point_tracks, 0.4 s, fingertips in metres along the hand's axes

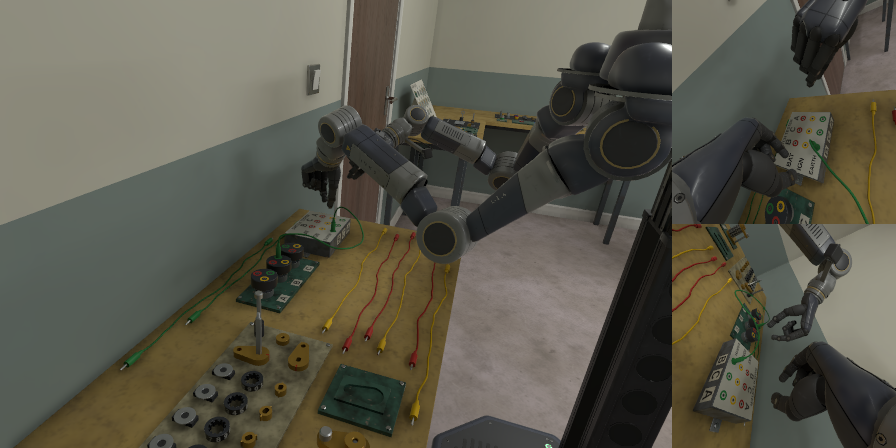R 48 -134 1196, -64 70 32, -43 2 -90, 8, tips 15 31 124, 16 63 125, 6 43 74, -10 41 66, -21 39 60. L -22 -59 1066, 1 89 45, 39 41 -82, 9, tips 15 -30 125, 15 -64 125, 7 -44 74, -10 -41 65, -21 -39 60. Base. Camera 1333, 6 -91 -40
0: (382.8, 140.5, 1.158)
1: (354.8, 174.3, 1.209)
2: (350.8, 173.4, 1.183)
3 thumb: (0.015, 0.031, 0.124)
4 index: (0.016, 0.063, 0.125)
5 middle: (0.006, 0.043, 0.074)
6 ring: (-0.010, 0.041, 0.066)
7 little: (-0.021, 0.039, 0.060)
10: (325.4, 150.9, 1.012)
11: (328.4, 201.0, 1.054)
12: (323.9, 196.6, 1.078)
13 thumb: (0.015, -0.030, 0.125)
14 index: (0.015, -0.064, 0.125)
15 middle: (0.007, -0.044, 0.074)
16 ring: (-0.010, -0.041, 0.065)
17 little: (-0.021, -0.039, 0.060)
base: (0.000, 0.000, 0.000)

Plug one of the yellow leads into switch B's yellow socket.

0: (390.7, 136.7, 1.118)
1: (361.4, 171.9, 1.168)
2: (357.5, 170.9, 1.143)
4 index: (0.016, 0.063, 0.126)
6 ring: (-0.010, 0.041, 0.065)
10: (327.3, 167.3, 0.926)
11: (330.8, 221.0, 0.969)
12: (322.7, 216.5, 0.989)
13 thumb: (0.016, -0.029, 0.125)
16 ring: (-0.010, -0.041, 0.066)
